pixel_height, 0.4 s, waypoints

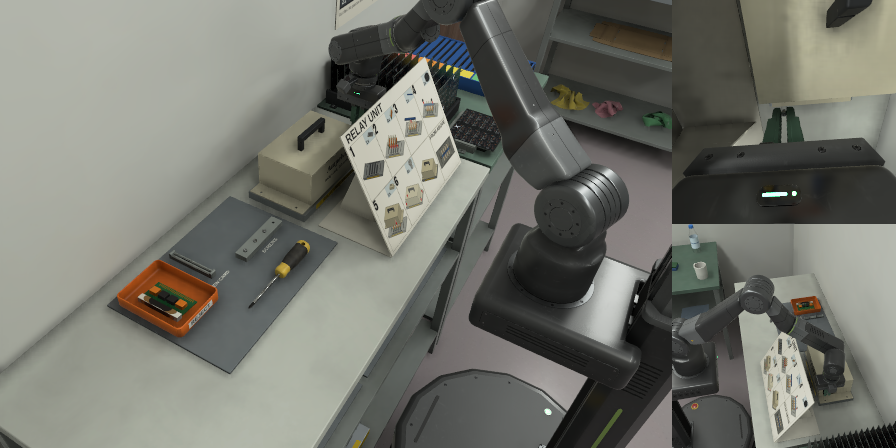R 99 841 1286, -3 100 -7, -86 1 51, 7. Base. Camera 934, 4 68 74, 100 -5 0

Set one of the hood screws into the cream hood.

R355138059501500500493 B500500500
